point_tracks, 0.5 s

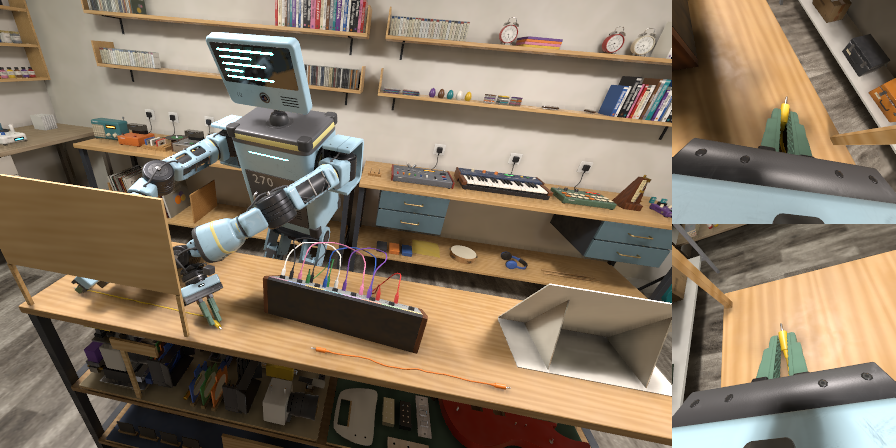R -803 201 978, -76 53 38, 14 -44 89, 11. L -357 281 906, 45 89 -7, -68 29 -67, 11. Base. Camera 719, 8 -88 -47
0: (99.4, 268.3, 0.932)
1: (77.6, 289.3, 0.965)
2: (86.0, 283.2, 0.992)
10: (196.4, 281.9, 0.915)
11: (208.5, 321.4, 0.896)
12: (218.4, 316.1, 0.917)
base: (0.000, 0.000, 0.000)

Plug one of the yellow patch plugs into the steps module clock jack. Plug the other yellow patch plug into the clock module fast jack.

0: (95.8, 260.9, 0.920)
1: (76.3, 282.3, 0.957)
2: (81.7, 278.4, 0.975)
10: (196.3, 275.2, 0.900)
11: (209.2, 314.8, 0.887)
12: (215.9, 311.5, 0.899)
